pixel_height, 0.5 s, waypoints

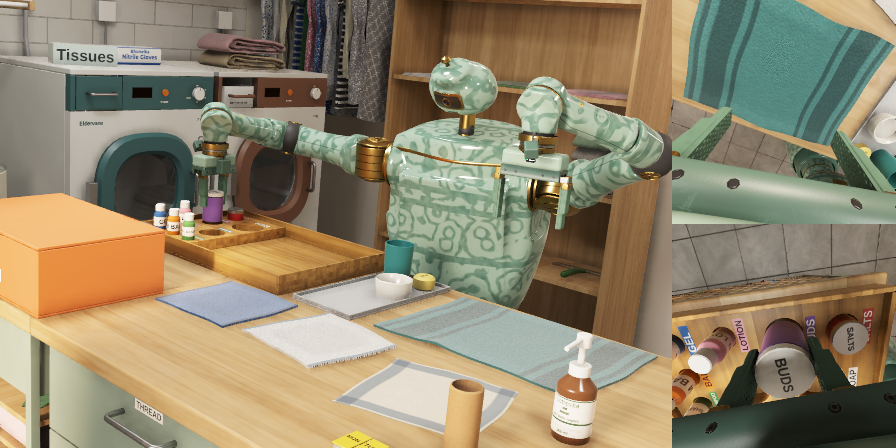R -285 459 2157, 0 100 -1, 62 1 79, 52. L 378 310 1528, 0 100 -1, -84 1 55, 110. Base. Camera 545, 2 22 97, 100 -8 0

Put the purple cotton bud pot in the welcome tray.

R211206071500500500497 L527216234 B500500500
